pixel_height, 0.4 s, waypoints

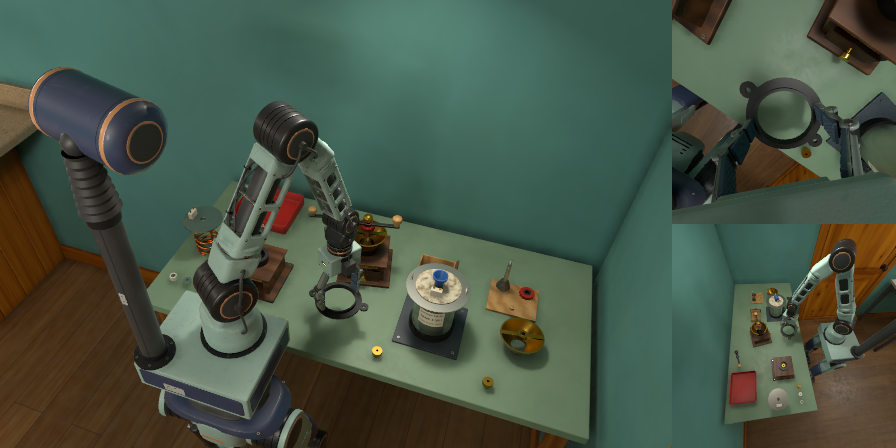R 12 1159 962, -1 100 -1, 82 1 57, 98. Base. Camera 1274, 0 68 73, 100 -1 0

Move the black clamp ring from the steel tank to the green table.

R335312037500500500494 B500500500
